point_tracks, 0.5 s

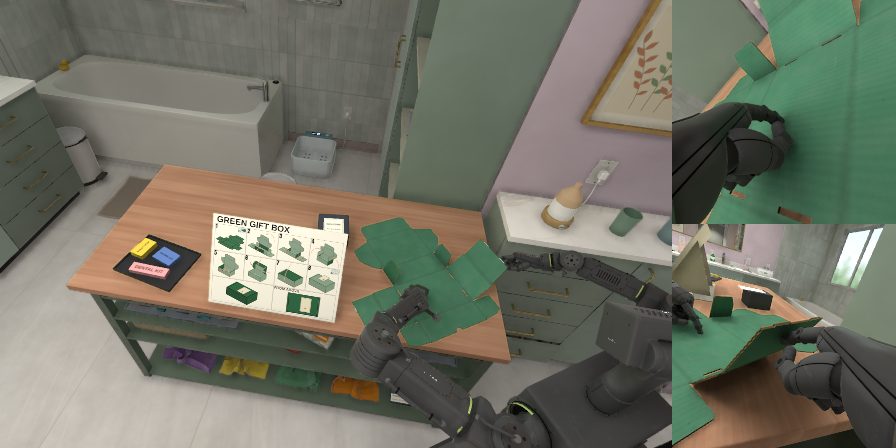R 597 170 1312, -61 66 44, -65 -73 21, 0, tips 27 65 80, 31 96 100, 5 34 54, -8 31 50, -19 32 46. L 283 277 1286, -1 63 78, -45 69 -56, 0, tips 27 -65 79, 24 -95 101, 5 -34 54, -8 -32 49, -18 -31 46. Base. Camera 1074, 8 -71 -70
0: (533.5, 249.7, 1.260)
1: (507.0, 273.4, 1.310)
2: (502.7, 269.1, 1.314)
3: (0.027, 0.065, 0.080)
4: (0.031, 0.096, 0.100)
5: (0.005, 0.034, 0.054)
6: (-0.008, 0.031, 0.050)
7: (-0.019, 0.032, 0.046)
10: (424.0, 286.1, 1.192)
11: (416.2, 305.7, 1.280)
12: (418.0, 301.0, 1.292)
13: (0.027, -0.065, 0.079)
14: (0.024, -0.095, 0.101)
15: (0.005, -0.034, 0.054)
16: (-0.008, -0.032, 0.049)
17: (-0.018, -0.031, 0.046)
base: (0.000, 0.000, 0.000)

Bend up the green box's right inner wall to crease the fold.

0: (519.0, 244.9, 1.192)
1: (495.5, 270.9, 1.254)
2: (490.7, 266.8, 1.259)
3: (0.028, 0.065, 0.080)
4: (0.026, 0.092, 0.102)
5: (0.005, 0.033, 0.054)
7: (-0.019, 0.031, 0.046)
10: (423.7, 287.0, 1.200)
11: (415.4, 307.4, 1.286)
12: (417.2, 302.7, 1.297)
13: (0.027, -0.066, 0.079)
14: (0.023, -0.079, 0.105)
15: (0.005, -0.033, 0.054)
